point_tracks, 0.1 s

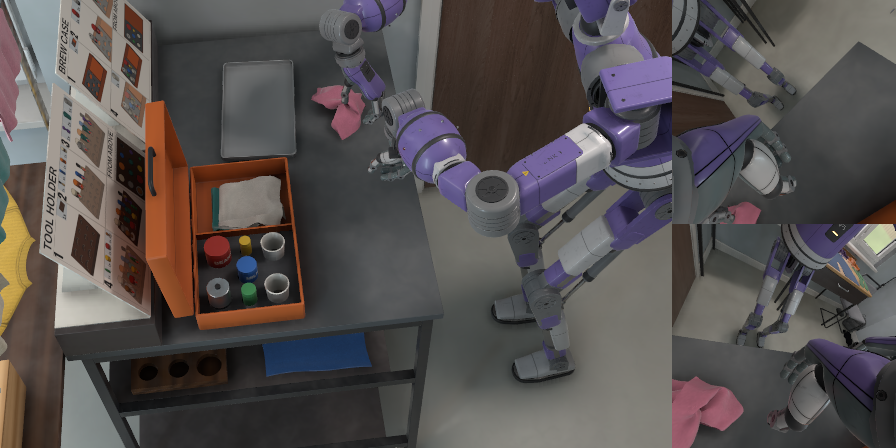R 51 -270 2149, -28 55 79, 87 50 -3, 49, tips 15 15 124, 21 79 125, 4 79 125, -12 80 121. L 94 -113 2026, -62 35 70, -78 -28 -55, 20, tips 15 -29 124, 21 -65 125, 4 -65 125, -12 -65 122. Base. Camera 2507, -2 -58 -81
0: (373.9, 69.9, 2.054)
1: (344.1, 97.7, 2.150)
2: (370.5, 112.7, 2.148)
3: (0.015, 0.015, 0.124)
4: (0.021, 0.079, 0.125)
5: (0.004, 0.079, 0.125)
6: (-0.012, 0.080, 0.121)
10: (416.3, 148.1, 1.942)
11: (371.2, 167.5, 2.015)
12: (385.4, 173.4, 2.037)
13: (0.015, -0.029, 0.124)
14: (0.021, -0.065, 0.125)
15: (0.004, -0.065, 0.125)
16: (-0.012, -0.065, 0.122)
base: (0.000, 0.000, 0.000)

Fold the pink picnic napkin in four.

0: (367.2, 63.9, 2.065)
1: (341.7, 90.9, 2.168)
2: (367.2, 106.7, 2.159)
3: (0.015, 0.013, 0.124)
4: (0.021, 0.080, 0.125)
5: (0.004, 0.080, 0.125)
6: (-0.012, 0.081, 0.121)
10: (416.2, 148.2, 1.942)
11: (371.2, 167.5, 2.015)
12: (385.4, 173.4, 2.037)
14: (0.021, -0.064, 0.125)
16: (-0.013, -0.064, 0.122)
